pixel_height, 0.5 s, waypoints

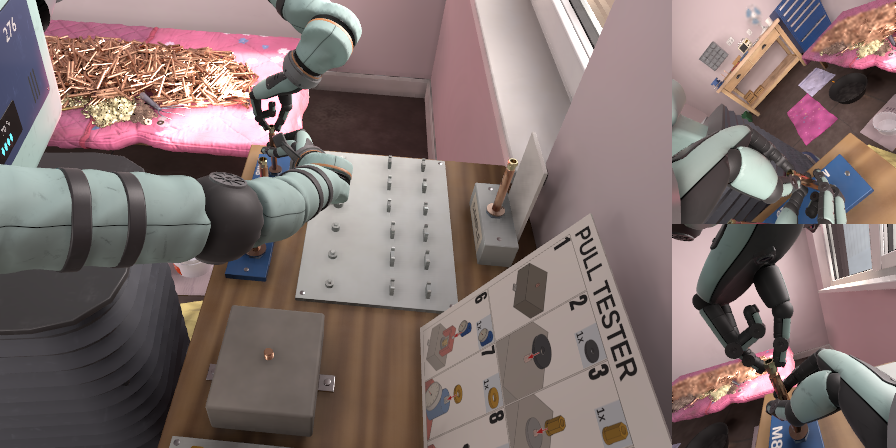R -95 609 767, -80 45 40, 45 0 89, 0, tips 13 30 105, 14 47 105, 5 37 62. L -88 557 763, 0 100 -1, 100 0 -1, 0, tips 13 -31 104, 13 -50 105, 6 -38 53. Base. Camera 668, 3 72 69, 100 -4 0

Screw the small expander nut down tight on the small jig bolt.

R269146059t500501499i500500500m500500501 L272124111500614500501t501489496i502510496m500500500 B500500500
